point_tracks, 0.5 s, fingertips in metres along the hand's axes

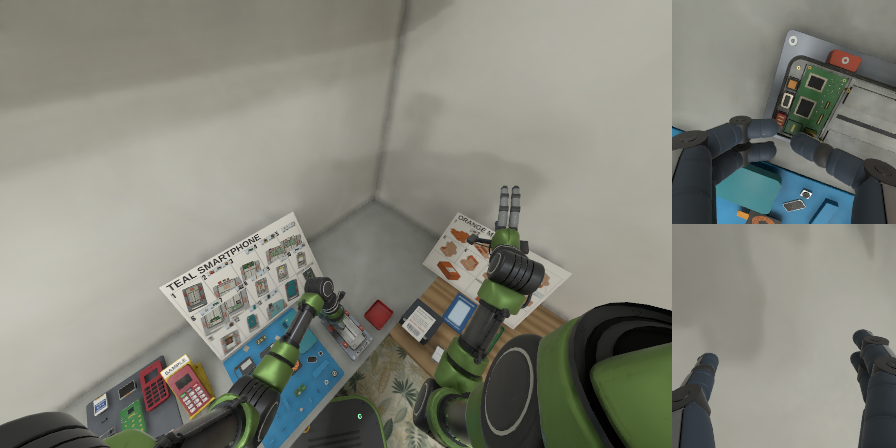R 470 -40 627, 34 -81 48, -33 -58 -74, 126, tips 0 -75 146, 12 74 147, -12 74 147. L -26 385 896, -12 61 78, 81 52 -27, 11, tips 0 14 129, 12 -13 131, -12 -13 131. Base. Camera 1707, 0 -68 -73
0: (503.9, 245.4, 0.569)
1: (497.5, 223.8, 0.682)
2: (509.0, 190.7, 0.573)
3 thumb: (0.000, -0.075, 0.146)
4 index: (0.012, 0.074, 0.147)
5 middle: (-0.012, 0.074, 0.147)
10: (331.8, 310.1, 0.802)
11: (331.5, 321.6, 0.892)
12: (325.4, 316.7, 0.900)
13 thumb: (0.000, 0.014, 0.129)
14 index: (0.012, -0.013, 0.131)
15 middle: (-0.012, -0.013, 0.131)
base: (0.000, 0.000, 0.000)

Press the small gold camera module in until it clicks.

0: (504.1, 245.5, 0.569)
1: (497.7, 223.9, 0.681)
2: (509.1, 190.8, 0.573)
10: (334.5, 311.1, 0.800)
11: (334.0, 322.6, 0.890)
12: (327.8, 317.6, 0.899)
15 middle: (-0.012, -0.014, 0.131)
